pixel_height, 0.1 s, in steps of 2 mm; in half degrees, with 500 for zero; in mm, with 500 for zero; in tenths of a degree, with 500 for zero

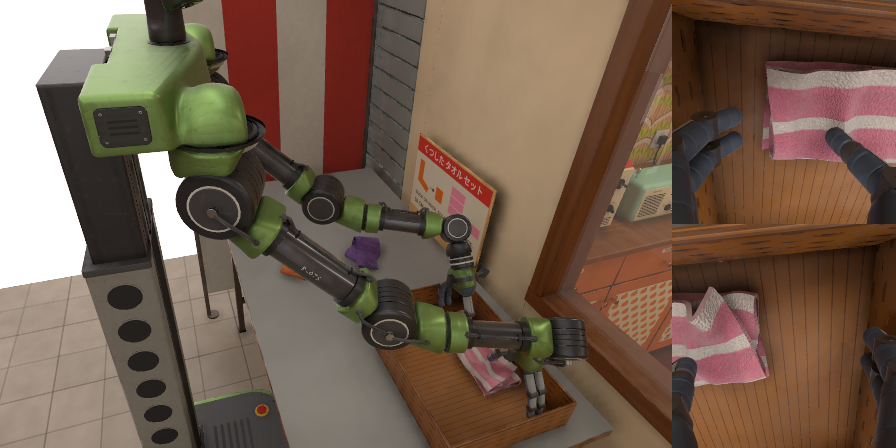R 438 875 681, 1 100 0, 35 0 -94, 126, tips 0 -83 142, 12 73 147, -12 73 146. L 352 875 915, 0 100 0, 34 0 -94, 70, tips 0 44 145, 12 -43 146, -12 -43 146. Base. Camera 1713, 2 55 83, 100 -4 0

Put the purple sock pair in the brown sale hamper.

R513363446503501491500t500508503i500499499m500500500 L452292447502498499499t500500500i500500500m500500500 B500500500
